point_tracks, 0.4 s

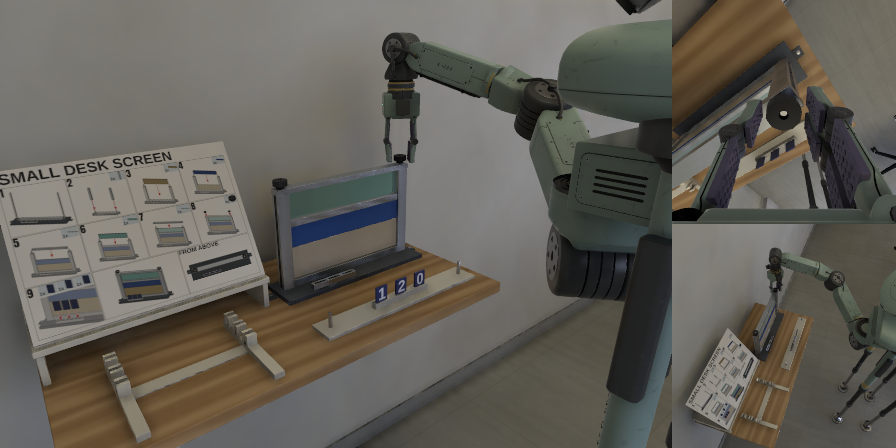R 158 -172 1169, 3 94 34, 100 -3 -1, 41. Base. Camera 1310, -3 -94 -34
0: (399.7, 103.4, 1.129)
1: (386.6, 153.7, 1.170)
2: (411.3, 153.0, 1.169)
base: (0.000, 0.000, 0.000)

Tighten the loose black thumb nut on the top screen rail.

0: (400.2, 103.6, 1.128)
1: (392.0, 155.6, 1.148)
2: (405.9, 151.4, 1.191)
